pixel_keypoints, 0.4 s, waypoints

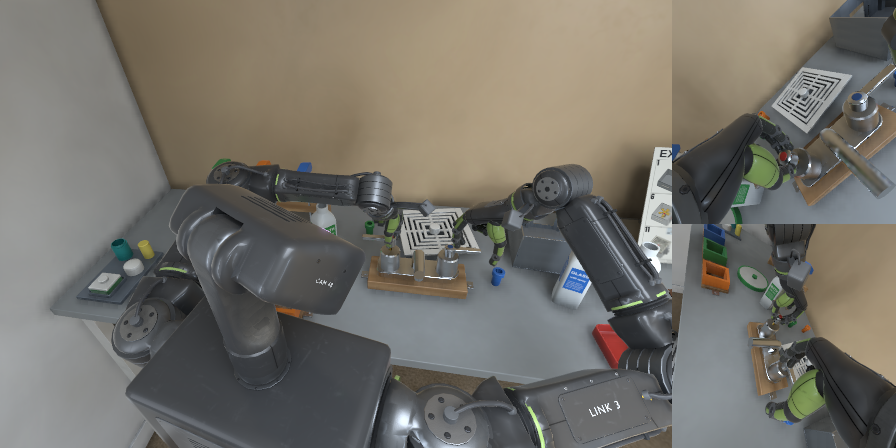R 294 55 741, 6 79 61, -63 -44 64, 64, tips 15 7 124, 24 86 126, 6 86 126, -10 41 66, -22 39 60. L 137 36 882, 5 79 62, -36 59 -72, 17, tips 15 -29 124, 24 -60 125, 6 -61 125, -10 -43 56, -22 -41 51. Base. Camera 716, -5 -79 -61

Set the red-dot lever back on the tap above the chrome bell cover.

R649467500657553497620523503t500499500i500500500m500500500r500500500l500500500 L556465507553529513554520501t502479493i498511496m500509496r500500500l500500500 B500500500
